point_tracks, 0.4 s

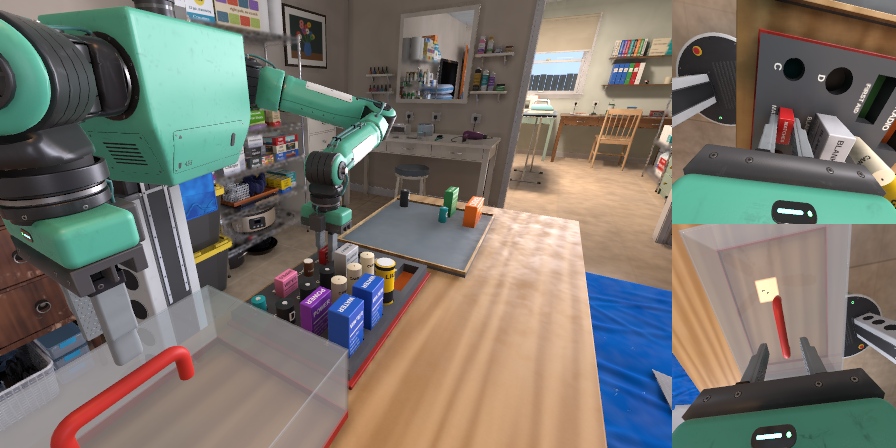R -201 98 286, 2 92 39, -85 -20 50, 46. L -23 72 778, 0 92 40, 84 21 -50, 19. Camera 608, -1 -92 -39
0: (60.5, 205.8, 0.239)
1: (127.7, 347.9, 0.269)
2: (90.4, 320.4, 0.302)
10: (324.9, 206.1, 0.730)
11: (332.4, 255.0, 0.768)
12: (318.9, 250.8, 0.788)

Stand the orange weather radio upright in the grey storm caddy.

0: (60.7, 205.8, 0.239)
1: (127.8, 348.0, 0.269)
2: (90.5, 320.5, 0.302)
10: (324.6, 206.6, 0.731)
11: (334.7, 256.3, 0.765)
12: (316.1, 250.4, 0.792)
